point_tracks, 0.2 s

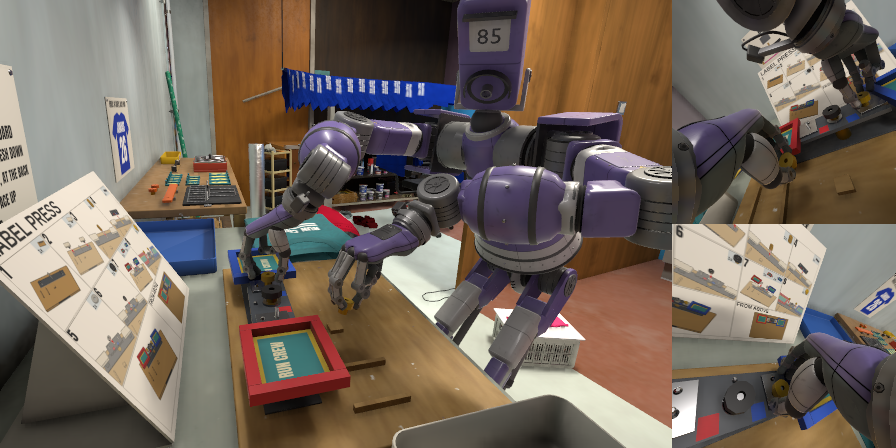R -129 90 709, -4 96 28, -92 -14 35, 37, tips 15 21 124, 24 72 125, 6 72 125, -10 40 65. L 19 118 601, -33 94 11, 77 21 60, 17, tips 15 -30 124, 23 -63 125, 6 -62 125, -10 -43 56. Base. Camera 390, 3 -96 -29
0: (264.2, 209.1, 0.675)
1: (278.7, 274.8, 0.699)
2: (252.4, 269.1, 0.719)
3: (0.015, 0.021, 0.124)
4: (0.024, 0.072, 0.125)
5: (0.006, 0.072, 0.125)
6: (-0.010, 0.040, 0.065)
10: (373.3, 226.9, 0.589)
11: (355.8, 299.5, 0.613)
12: (337.8, 297.3, 0.590)
13: (0.015, -0.030, 0.124)
14: (0.023, -0.063, 0.125)
15: (0.006, -0.062, 0.125)
16: (-0.010, -0.043, 0.056)
base: (0.000, 0.000, 0.000)

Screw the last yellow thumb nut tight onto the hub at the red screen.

0: (264.2, 208.6, 0.674)
1: (279.9, 272.8, 0.705)
2: (250.9, 270.0, 0.712)
3: (0.015, 0.021, 0.125)
5: (0.006, 0.072, 0.126)
6: (-0.010, 0.040, 0.066)
10: (373.3, 226.9, 0.589)
11: (352.4, 299.0, 0.608)
12: (341.4, 297.7, 0.595)
13: (0.015, -0.044, 0.120)
14: (0.022, -0.057, 0.123)
15: (0.005, -0.055, 0.122)
16: (-0.010, -0.042, 0.056)
